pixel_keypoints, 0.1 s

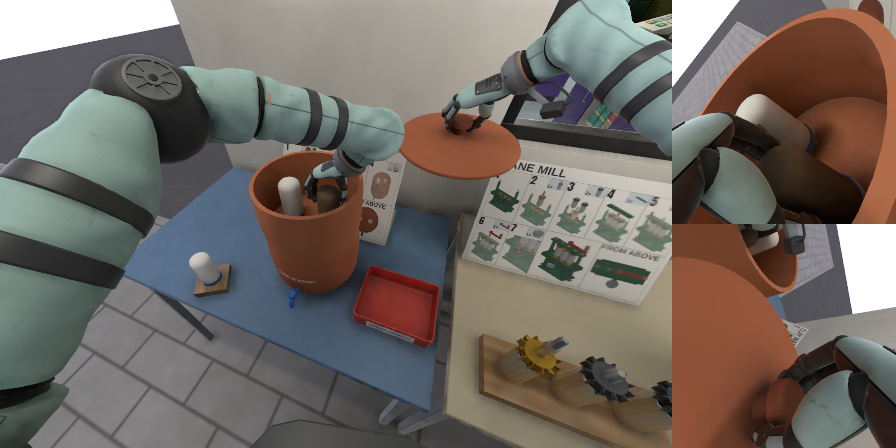R 263 -206 518, 14 32 94, -96 -19 21, 22, tips 13 20 104, 18 56 105, 3 54 105. L -17 -58 555, 2 69 72, 92 27 -28, 47, tips 11 -10 104, 17 -71 105, 2 -69 105. Base. Head 8 38. Camera 654, -2 -69 -72

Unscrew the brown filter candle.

R647277495629353499616351493t501521494i499482494m501493497 L489389501506466500476454503t501502500i500499500m501499500 B500500500 E501500
